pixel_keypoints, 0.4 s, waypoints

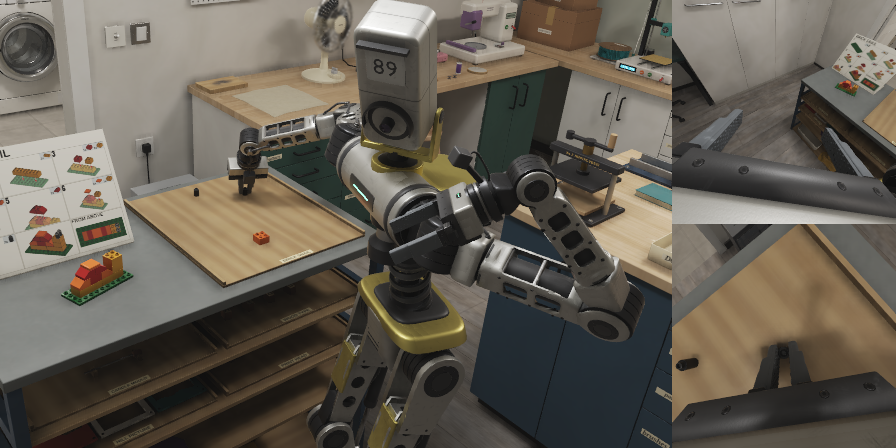R -269 -104 2179, -17 58 79, 96 -7 26, 14. L 94 22 1096, -89 40 22, 7 -35 93, 110. Base. Camera 985, 7 -88 -47

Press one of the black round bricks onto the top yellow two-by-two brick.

R412398495405439496412438495 B500500500
